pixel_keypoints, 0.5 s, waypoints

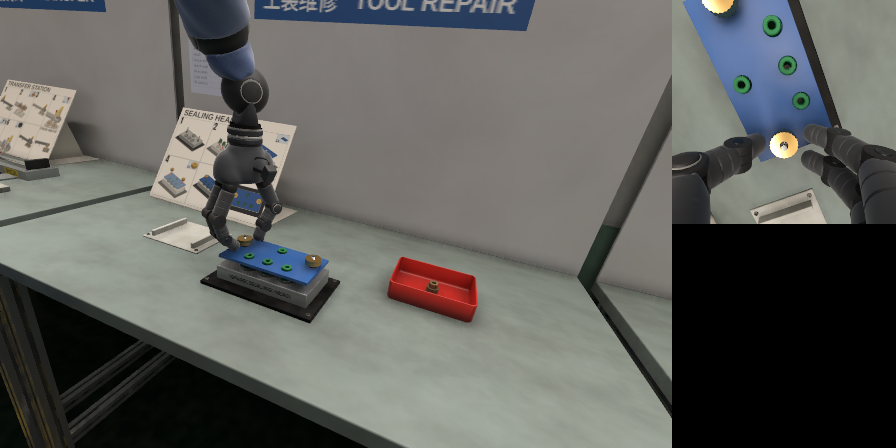R -180 21 619, -11 92 37, -73 18 -66, 38, tips 0 -31 176, 15 30 178, -15 30 177. Base. Camera 351, 11 -92 -37

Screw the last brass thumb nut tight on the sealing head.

R408426499414505517402524483t500499501i500501501m500500501 B500500500
